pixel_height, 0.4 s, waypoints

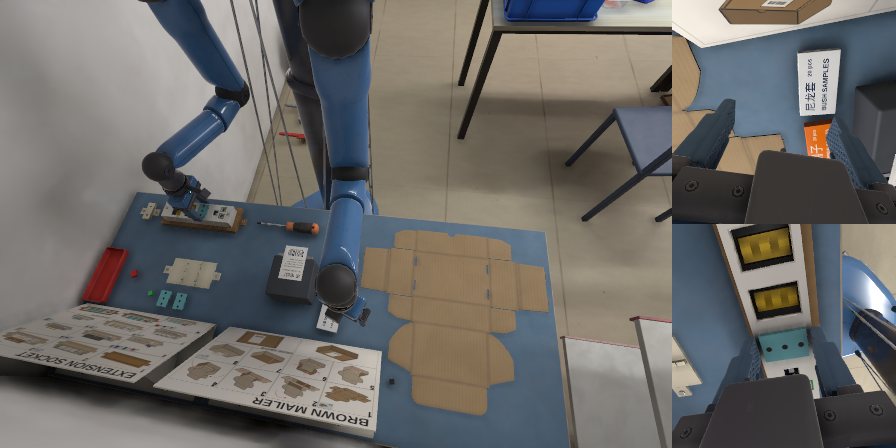R -513 857 496, 0 100 0, 16 0 99, 53. L -60 814 169, 0 100 0, -87 0 50, 94. Base. Camera 921, -9 89 44, 99 10 0

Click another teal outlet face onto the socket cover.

R190216091500500500504 L344309107 B500500500
